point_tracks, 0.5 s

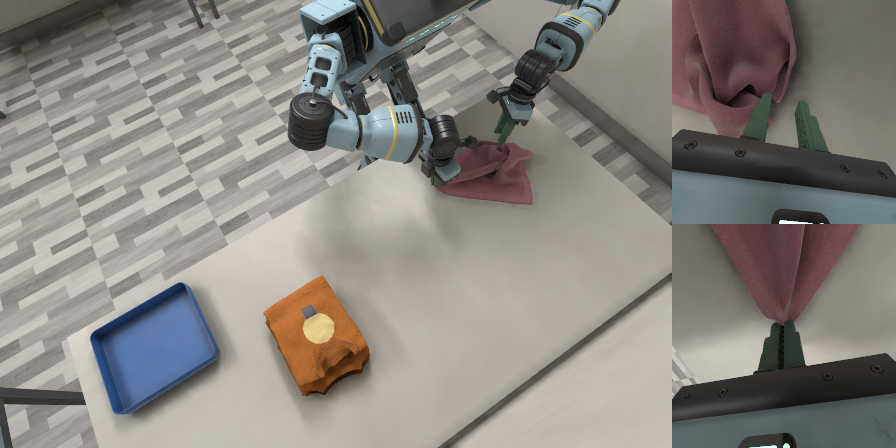R 280 -120 1094, 15 41 90, 52 74 -43, 3. L 480 -263 1141, -8 61 79, -1 -79 61, 30. Base. Camera 999, -7 -43 -90
0: (438.7, 155.7, 0.986)
1: (432.4, 177.1, 1.099)
2: (437.7, 182.9, 1.089)
10: (518.0, 97.4, 1.046)
11: (497.5, 127.4, 1.156)
12: (502.0, 138.5, 1.126)
base: (0.000, 0.000, 0.000)

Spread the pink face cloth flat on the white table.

0: (438.7, 155.8, 0.986)
1: (432.6, 177.4, 1.099)
2: (437.5, 182.7, 1.090)
10: (515.8, 100.2, 1.055)
11: (495.6, 129.7, 1.165)
12: (500.1, 140.7, 1.134)
